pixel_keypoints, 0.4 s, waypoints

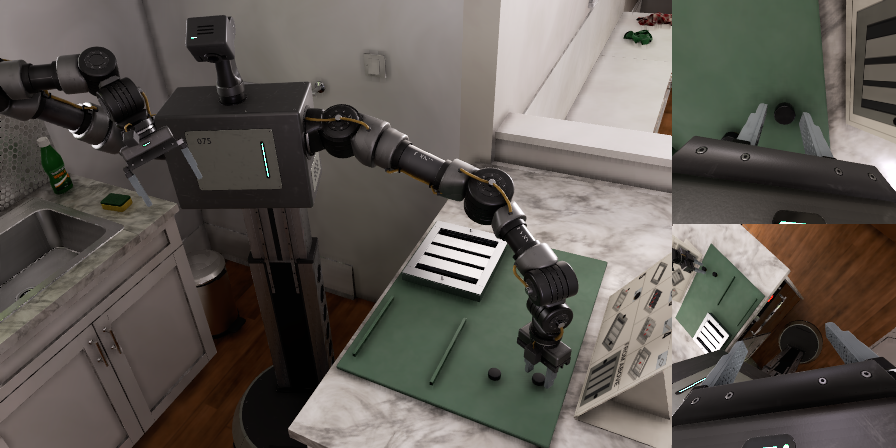R -354 -80 1307, 44 85 30, -85 50 -17, 110. L 468 347 1387, 10 80 59, 54 46 -70, 47. Base. Camera 1184, -10 -80 -59

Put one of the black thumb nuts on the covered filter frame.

R308370500 L705674505712741505690714505 B500500500
